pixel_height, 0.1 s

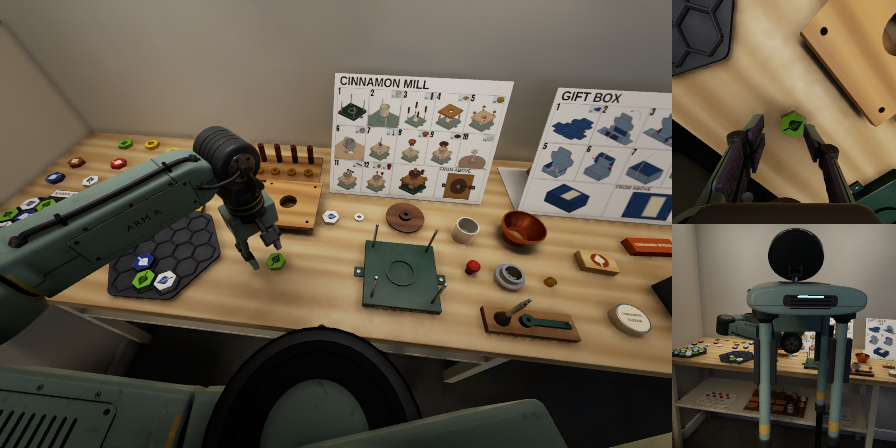R -156 480 305, -1 100 0, 77 1 63, 50. Base. Head -10 52. Camera 541, 0 79 62, 100 0 0

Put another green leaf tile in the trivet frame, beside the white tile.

R271250053500503499500 B500500500
